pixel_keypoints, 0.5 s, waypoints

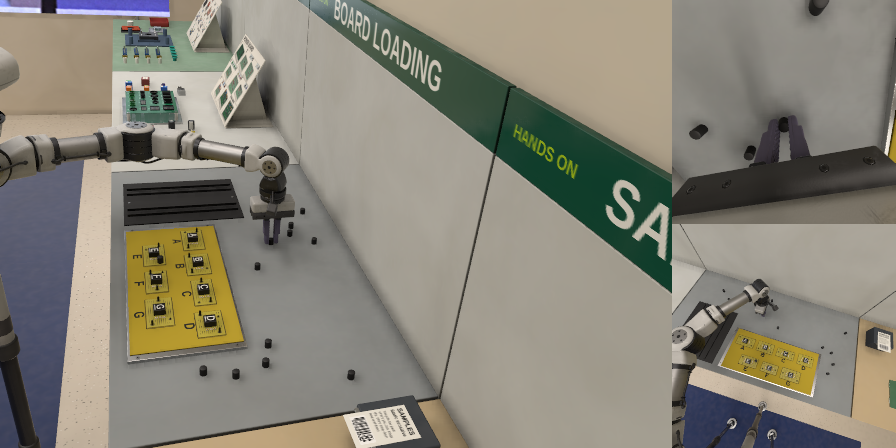R -175 39 1685, -8 87 48, -95 7 -29, 14. Base. Camera 1729, 9 -87 -48

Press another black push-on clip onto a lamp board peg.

R424444475427505475420506477
